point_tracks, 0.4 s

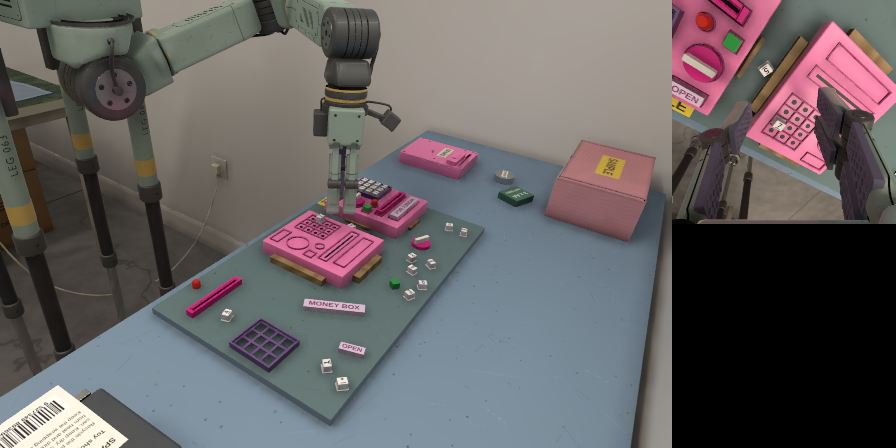R 6 -47 777, -6 90 42, 6 43 -90, 56. Base. Camera 451, 6 -85 -52
0: (343.2, 121.0, 0.727)
1: (337.1, 185.8, 0.812)
2: (340.4, 203.1, 0.743)
base: (0.000, 0.000, 0.000)

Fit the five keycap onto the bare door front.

0: (358.3, 122.0, 0.732)
1: (339.9, 190.0, 0.815)
2: (389.8, 201.6, 0.740)
